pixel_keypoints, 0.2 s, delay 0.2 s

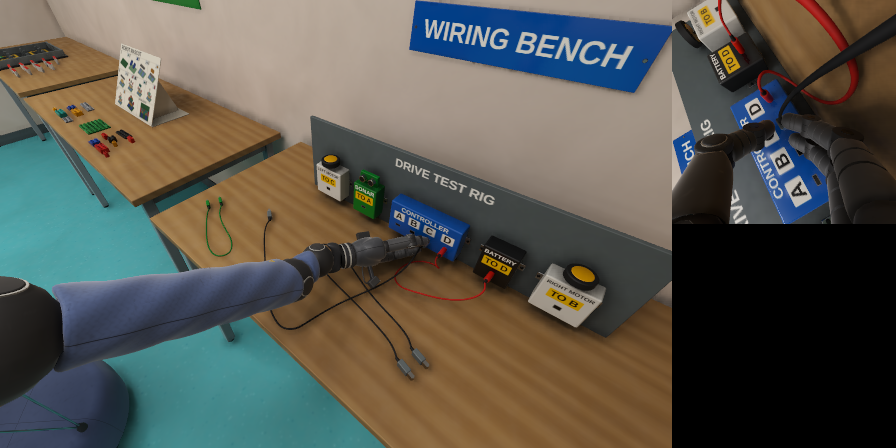R 203 51 808, 94 -13 33, -28 28 92, 13, tips 0 -24 178, 15 6 171, -15 18 178. Base. Camera 648, -1 -74 -67

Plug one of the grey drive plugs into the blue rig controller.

R532538496578523492569529504t500504499i500530513m500500500 B500500500
